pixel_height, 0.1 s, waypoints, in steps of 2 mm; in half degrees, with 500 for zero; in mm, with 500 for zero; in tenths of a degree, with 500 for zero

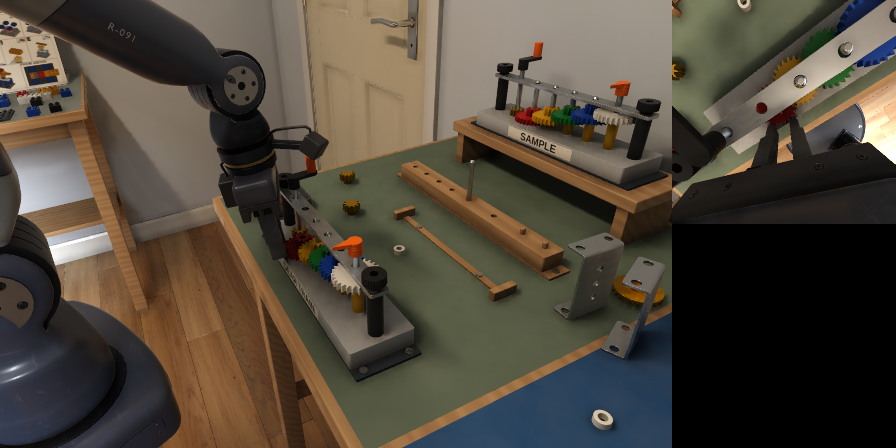R -103 352 536, 13 99 2, 13 0 -99, 19. Base. Camera 1215, -3 52 85, 100 6 0

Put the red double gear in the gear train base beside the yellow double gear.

R283244432500477500481 B501501499
